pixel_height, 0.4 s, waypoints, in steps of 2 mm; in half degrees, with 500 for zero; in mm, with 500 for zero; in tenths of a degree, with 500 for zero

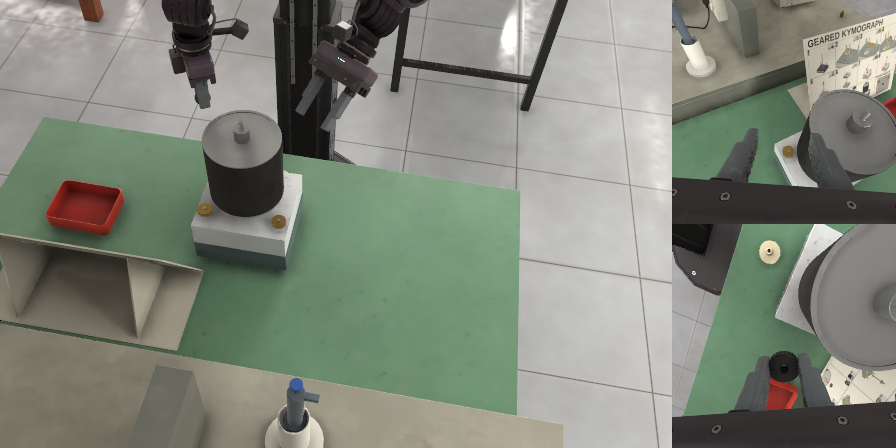R -223 934 1001, 1 100 0, 33 0 -94, 27. L -4 875 895, -50 65 -57, -75 0 66, 50. Base. Camera 2025, 3 80 60, 100 -4 0

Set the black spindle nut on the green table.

R181114486500531500489 L256106560500509500500 B500500500
